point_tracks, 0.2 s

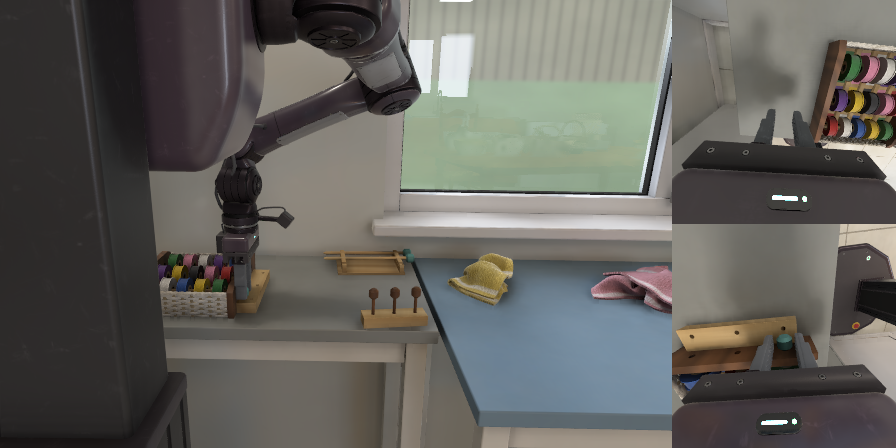R -181 127 914, -1 96 26, -2 26 -96, 30. L -485 3 958, -1 96 27, 100 1 -1, 24. Camera 411, 1 -96 -27
0: (240.2, 229.0, 0.882)
1: (245.3, 282.9, 0.938)
2: (239.9, 293.1, 0.889)
10: (91.5, 166.1, 0.926)
11: (109.7, 224.5, 0.958)
12: (88.2, 224.2, 0.958)

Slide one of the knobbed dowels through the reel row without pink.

0: (239.9, 229.0, 0.882)
1: (245.2, 282.8, 0.938)
2: (239.5, 293.3, 0.888)
10: (91.3, 166.1, 0.926)
11: (109.6, 224.5, 0.957)
12: (88.0, 224.2, 0.958)
